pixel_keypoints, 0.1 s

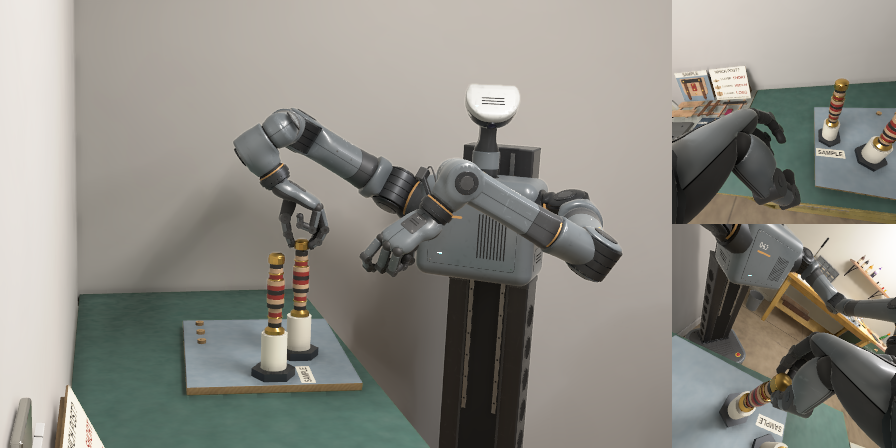R -72 35 1879, -5 98 19, 100 3 8, 25, tips 16 26 123, 25 67 125, 6 68 124, -13 40 60. L 95 88 1684, -22 81 55, 77 -20 60, 25, tips 18 -18 108, 26 -74 109, 6 -44 75, -13 -40 66. Camera 648, 4 -98 -18

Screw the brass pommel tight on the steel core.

R467439501459522504473525496t502516496i499491498m500493498r500500498 L566491500t500500500i500500500m500500500r500500500
